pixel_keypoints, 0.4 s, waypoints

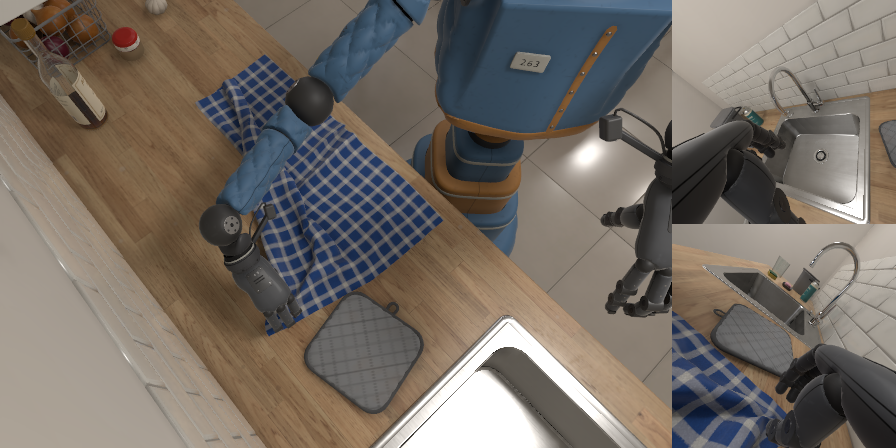R -103 158 956, 9 49 87, 59 67 -45, 30, tips 17 23 123, 26 70 124, 6 70 125, -15 71 121. L 365 49 633, 0 38 92, 6 -92 38, 96, tips 17 13 122, 29 -106 123, 6 -107 125, -18 -107 121. Camera 990, 0 -38 -92

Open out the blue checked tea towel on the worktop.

R424539454430563462445597458t500497500i500503500m500503500r500502500
